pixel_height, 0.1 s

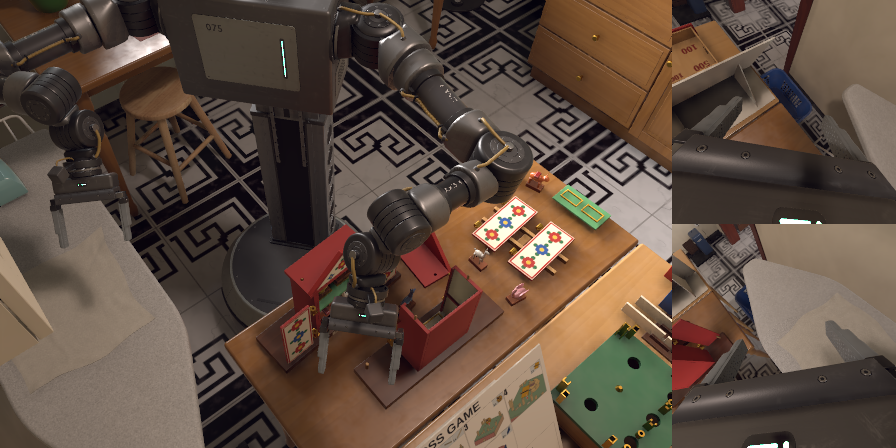R -480 973 662, 9 71 -70, -99 0 -13, 110. L 23 997 399, -12 70 -70, -99 0 17, 110. Base. Camera 1314, -1 82 58, 100 1 0

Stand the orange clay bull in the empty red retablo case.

R095237341500500500500 L356369317 B500500569
